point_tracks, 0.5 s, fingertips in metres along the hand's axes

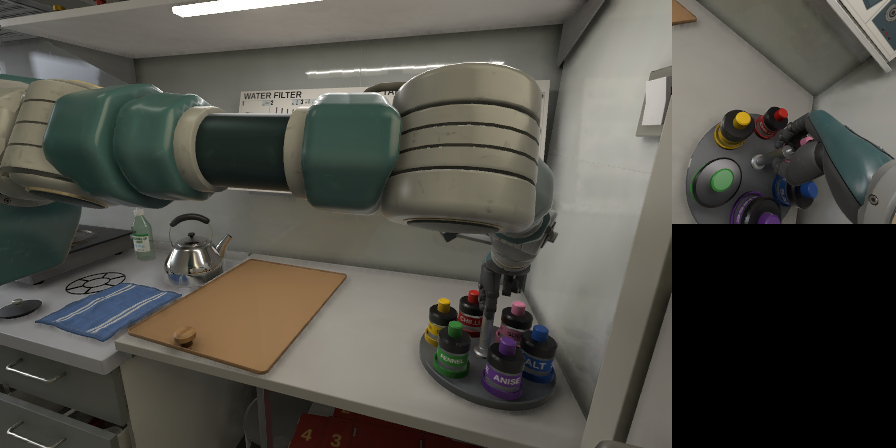R 294 162 631, -1 97 26, 35 -24 90, 14, tips 16 31 123, 24 58 125, 6 61 126, -10 39 61, -21 40 55. Base. Camera 1303, 0 -96 -27
0: (496.0, 248.2, 0.599)
1: (488.3, 311.5, 0.615)
2: (487.0, 303.1, 0.646)
3 thumb: (0.016, 0.031, 0.123)
4 index: (0.024, 0.058, 0.125)
5 middle: (0.006, 0.061, 0.126)
6 ring: (-0.010, 0.039, 0.061)
7 little: (-0.021, 0.040, 0.055)
base: (0.000, 0.000, 0.000)

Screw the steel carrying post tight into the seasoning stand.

0: (496.4, 248.2, 0.599)
1: (493.9, 312.4, 0.612)
2: (481.8, 302.0, 0.650)
3 thumb: (0.015, 0.029, 0.123)
4 index: (0.024, 0.061, 0.125)
5 middle: (0.006, 0.064, 0.125)
6 ring: (-0.010, 0.040, 0.061)
